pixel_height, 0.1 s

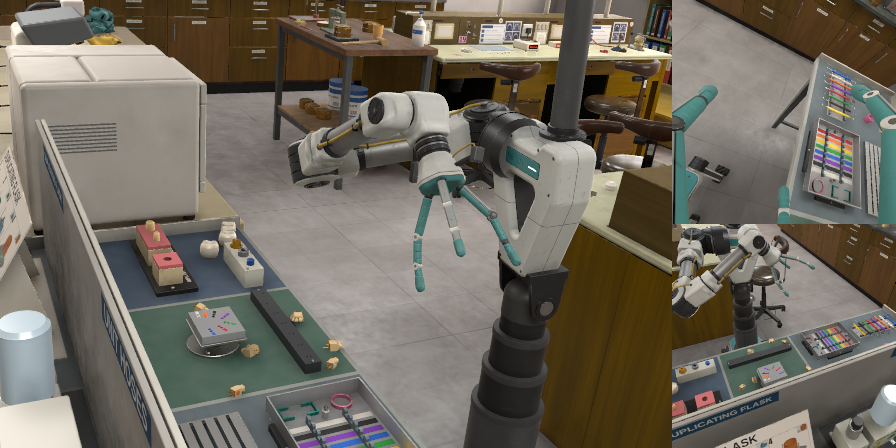R 258 543 1154, 26 69 -68, -94 2 -34, 175, tips 0 -96 200, 83 48 200, -83 48 200. Base. Camera 784, 3 39 92, 100 -8 0

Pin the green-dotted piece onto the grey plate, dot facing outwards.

R443288190520516510500 B500500500
